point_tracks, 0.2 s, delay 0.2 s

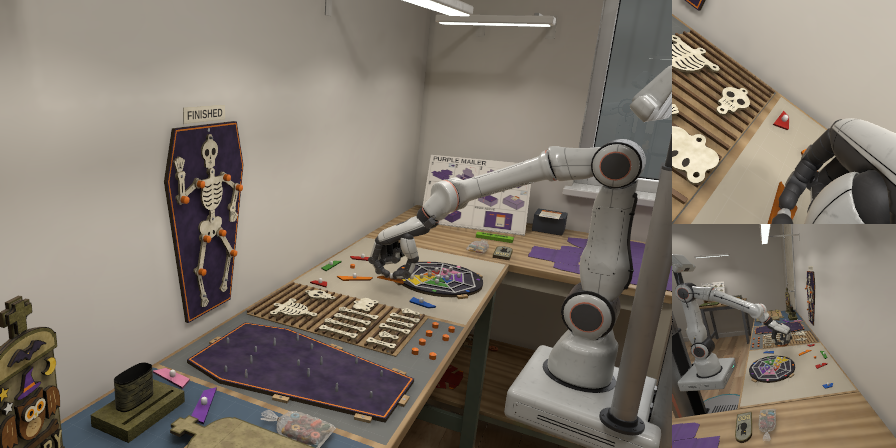R 158 154 1615, -6 96 26, -90 -17 41, 0, tips 25 52 154, 26 81 156, 9 63 90, -14 61 80, -31 60 73. Base. Camera 641, 5 -96 -28
0: (394.1, 236.9, 1.583)
1: (393.8, 278.0, 1.611)
2: (387.2, 276.6, 1.619)
3: (0.025, 0.052, 0.154)
4: (0.026, 0.081, 0.156)
5: (0.009, 0.063, 0.090)
6: (-0.014, 0.061, 0.080)
7: (-0.031, 0.060, 0.073)
base: (0.000, 0.000, 0.000)

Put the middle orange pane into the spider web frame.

0: (403.2, 233.2, 1.622)
1: (401.9, 273.6, 1.648)
2: (396.8, 271.4, 1.662)
3: (0.024, 0.056, 0.153)
4: (0.027, 0.077, 0.155)
5: (0.009, 0.063, 0.089)
6: (-0.014, 0.061, 0.079)
